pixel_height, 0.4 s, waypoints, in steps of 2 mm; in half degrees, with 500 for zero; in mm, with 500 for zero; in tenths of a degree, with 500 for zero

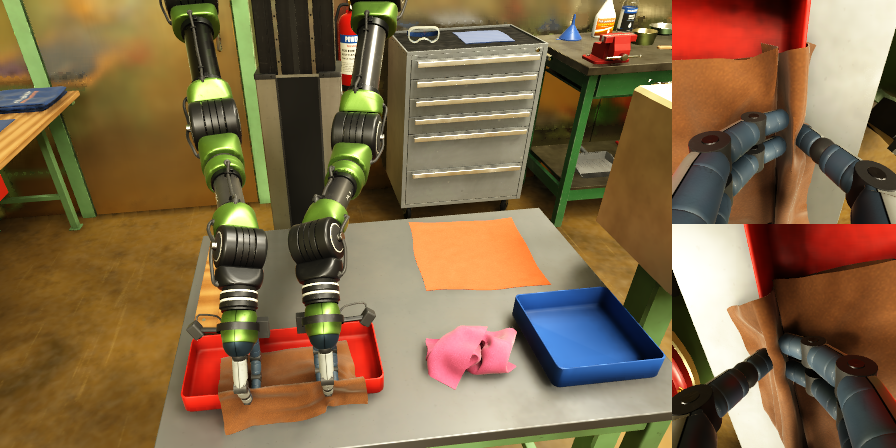R -172 672 546, 1 98 -21, -2 21 98, 3, tips 0 -15 147, 12 4 148, -12 6 148. L -40 672 559, 2 98 -19, 7 -19 -98, 3, tips 0 15 147, 12 -5 148, -12 -5 148. Base. Camera 1560, -2 54 84, 100 4 0

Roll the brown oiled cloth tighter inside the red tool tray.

R246385449500500500497t500508498i500495498m500497498 L326377448500500500497t500491497i500503498m500503498 B500500500
